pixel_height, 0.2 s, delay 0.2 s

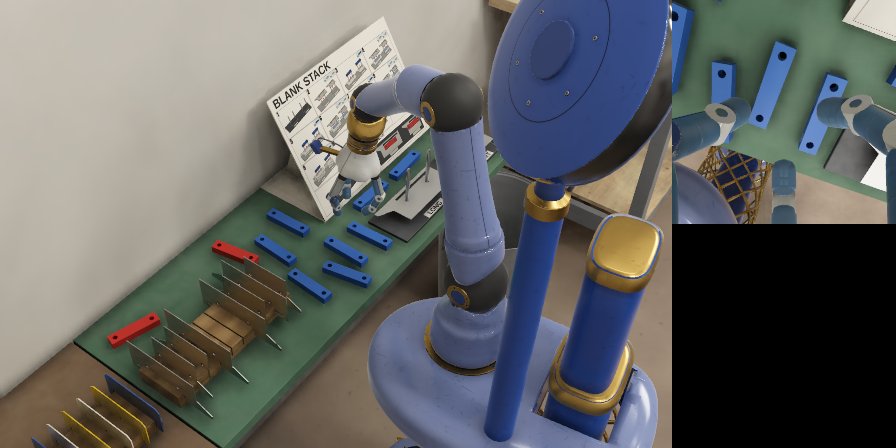R 18 1254 1345, -14 99 -5, 74 14 65, 50, tips 0 -33 147, 28 16 147, -28 16 147. Base. Camera 1379, -1 70 72, 100 1 0

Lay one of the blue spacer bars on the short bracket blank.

R348230062507483484500i500500500m499500500 B500500500
